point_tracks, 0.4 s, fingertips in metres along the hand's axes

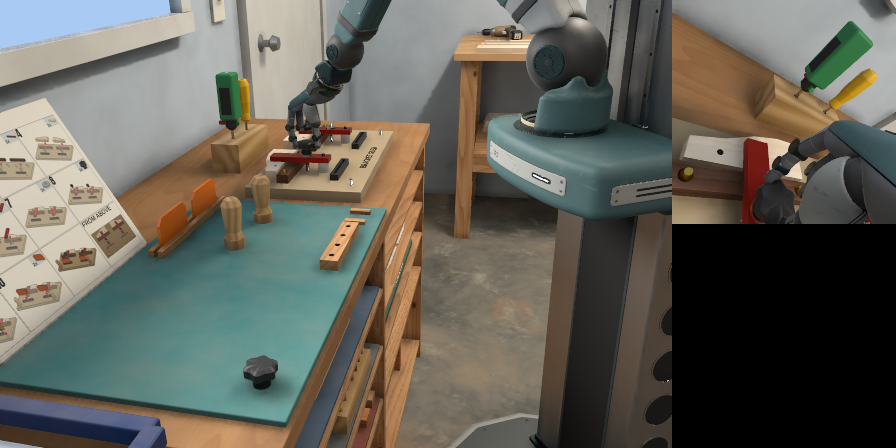R -67 -180 1437, 3 92 39, -70 -26 66, 11, tips -1 29 124, 28 66 125, 7 44 70. Base. Camera 1284, -3 -92 -39
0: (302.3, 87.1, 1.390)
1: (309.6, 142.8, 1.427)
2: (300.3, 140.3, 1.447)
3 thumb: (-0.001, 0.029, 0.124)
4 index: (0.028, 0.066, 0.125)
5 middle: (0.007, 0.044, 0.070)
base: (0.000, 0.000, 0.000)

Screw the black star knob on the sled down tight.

0: (302.7, 86.7, 1.391)
1: (308.8, 141.9, 1.430)
2: (302.0, 140.2, 1.445)
3 thumb: (0.021, 0.044, 0.120)
4 index: (0.018, 0.053, 0.121)
